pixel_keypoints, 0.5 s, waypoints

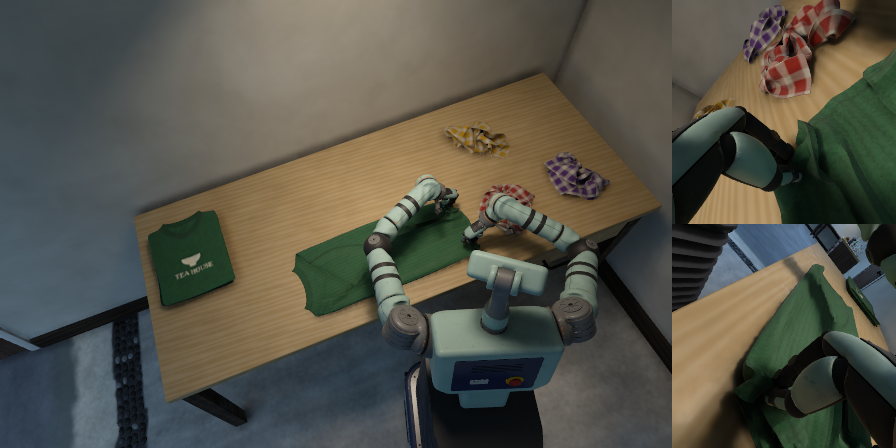R 484 67 1725, 9 50 86, -95 29 -7, 0, tips 12 27 105, 17 39 104, 6 40 105. L 426 -70 1810, 10 50 86, -89 44 -16, 2, tips 11 -28 105, 18 -42 105, 4 -43 106. Base. Camera 2394, -9 -50 -86

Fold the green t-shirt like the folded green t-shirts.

R627500475625524477620526477t504532485i498482490m498491495 L601438481598466483600464482t506465482i497522488m501513492 B500500499
